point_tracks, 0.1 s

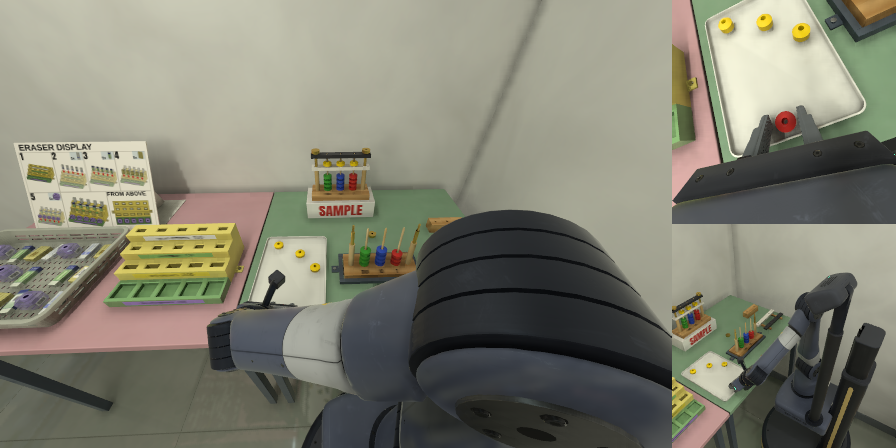R -134 205 548, 6 17 98, 100 6 -7, 38. Base. Camera 539, 0 -76 -65
0: (261.7, 319.0, 0.430)
1: (268.9, 305.5, 0.550)
2: (291.9, 307.6, 0.546)
base: (0.000, 0.000, 0.000)

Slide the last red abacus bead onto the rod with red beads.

0: (262.3, 320.1, 0.433)
1: (269.3, 306.5, 0.553)
2: (292.2, 308.5, 0.549)
